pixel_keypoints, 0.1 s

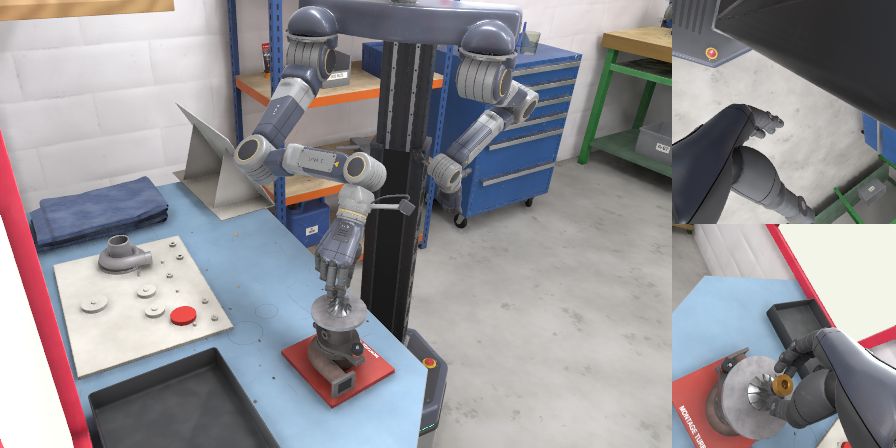R 13 129 1096, -6 86 50, -40 44 -80, 28, tips 15 26 124, 23 68 125, 7 68 126, -10 40 66, -22 39 59. L 372 -109 1642, 65 -24 72, 31 -79 -54, 96, tips 15 12 123, 21 -106 124, 4 -106 125, -13 -107 122, -28 -104 102. Base. Camera 869, 3 -86 -50

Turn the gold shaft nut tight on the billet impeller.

R509518500505582504505606496t500500500i501500500m500500500r500500500l500500500 L602456500630420500614468500 B500500500
